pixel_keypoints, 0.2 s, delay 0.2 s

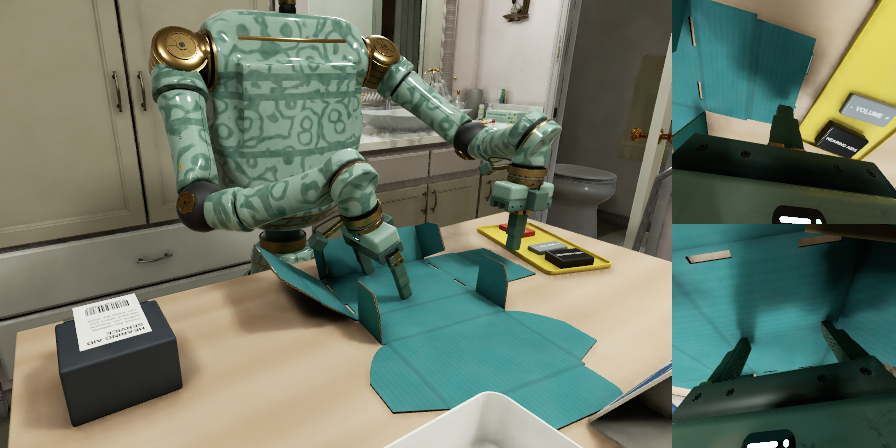R 88 98 798, 33 81 49, -51 -28 81, 99. L 347 38 874, -6 95 30, 90 -8 42, 0. Base. Camera 372, 0 -94 -33

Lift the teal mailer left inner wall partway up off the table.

R529507504568607506530570501 L676454557673535560665538561 B500500500
